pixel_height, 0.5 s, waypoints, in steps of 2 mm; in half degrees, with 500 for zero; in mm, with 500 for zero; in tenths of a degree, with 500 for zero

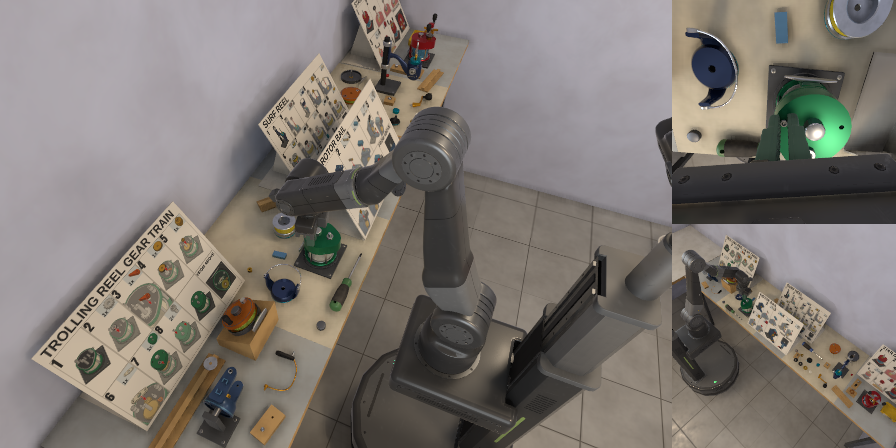R -62 907 694, 0 100 0, 21 0 98, 8. Base. Camera 1822, 0 77 64, 100 0 0

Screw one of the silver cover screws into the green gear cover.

R310238458500505500515 B500500500
